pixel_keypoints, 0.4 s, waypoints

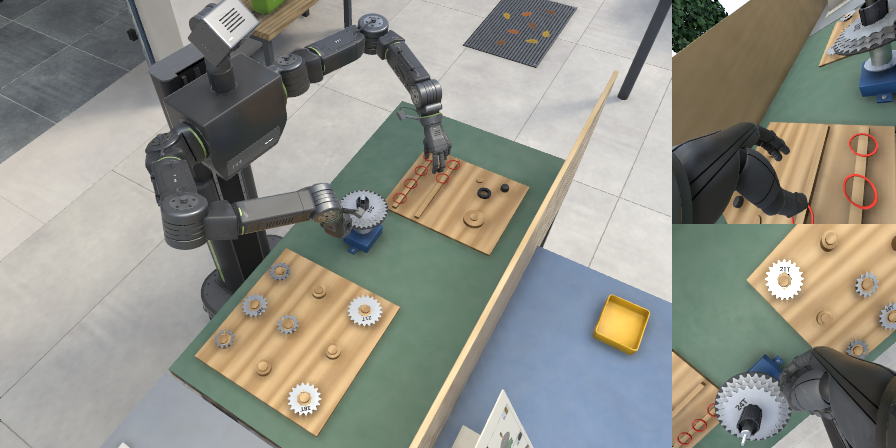R 38 -16 1391, 46 -32 83, -23 86 46, 1, tips 18 56 92, 17 68 106, 3 71 106, -8 27 57, -17 28 51. L 279 -178 1588, 4 63 77, -34 -72 61, 49, tips 13 -8 104, 20 -70 106, 5 -70 105, -9 -33 56, -18 -33 50. Base. Camera 1259, -4 -62 -78

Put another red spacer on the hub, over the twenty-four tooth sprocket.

R465513476495498478493505475t500500500i501501499m500499500r500500501l501500500 L610379551597412547614433548t500500500i500500500m500500500r500500500l500500500
